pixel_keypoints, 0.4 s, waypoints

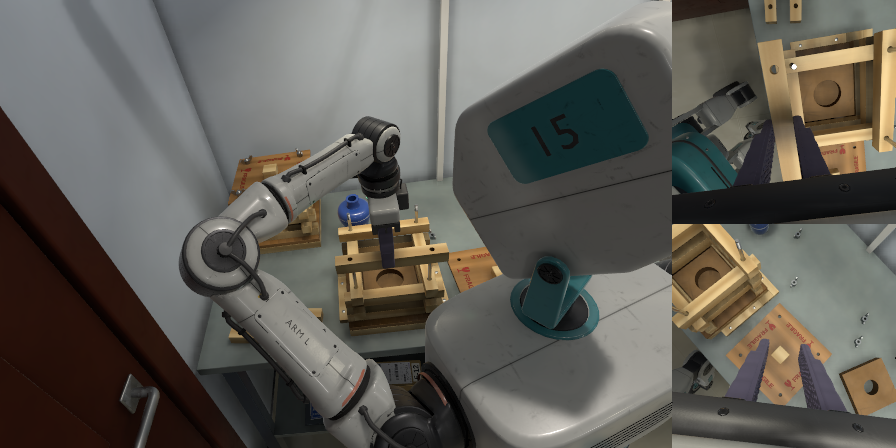R 369 -60 867, -12 52 84, 74 -52 43, 40. L 100 61 809, 15 74 66, -2 -66 75, 25. Base. Camera 846, -14 -74 -66

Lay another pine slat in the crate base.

R705400500666466500682445500 L544466530549530515549541539 B500500500
